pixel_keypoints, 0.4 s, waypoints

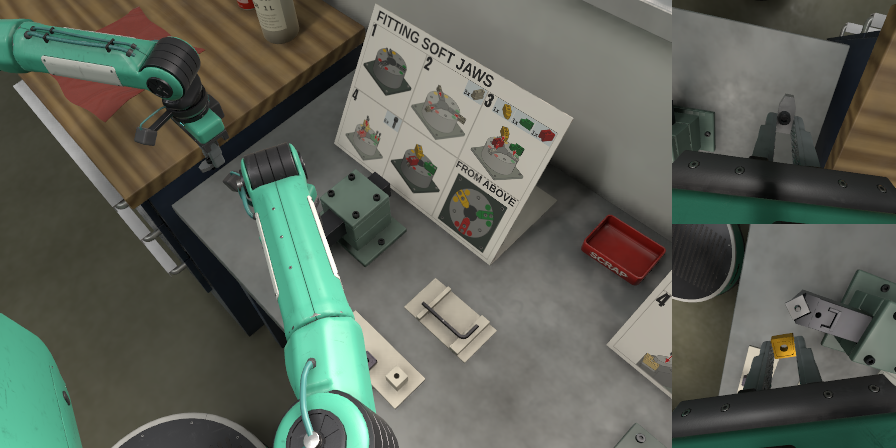R -56 44 940, 13 53 84, 34 -82 46, 25. L -222 -123 1039, 13 53 84, -66 -58 47, 17. Base. Camera 944, -13 -52 -84

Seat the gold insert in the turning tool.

R441462527454529530456514519 L355328500375393496380401504 B500500500
